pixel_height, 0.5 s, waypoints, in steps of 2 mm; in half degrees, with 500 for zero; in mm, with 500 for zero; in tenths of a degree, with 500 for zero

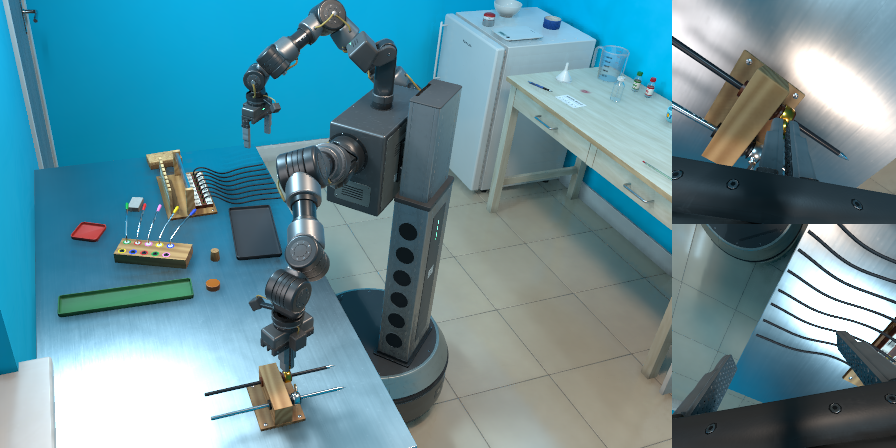R -204 1069 2060, 0 100 0, -47 0 -88, 110. L -52 1129 1105, 0 100 0, 73 0 68, 5. Base. Camera 2009, 3 56 83, 100 -5 0

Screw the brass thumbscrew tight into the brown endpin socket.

R257136470 L286362440500501500540 B500500500
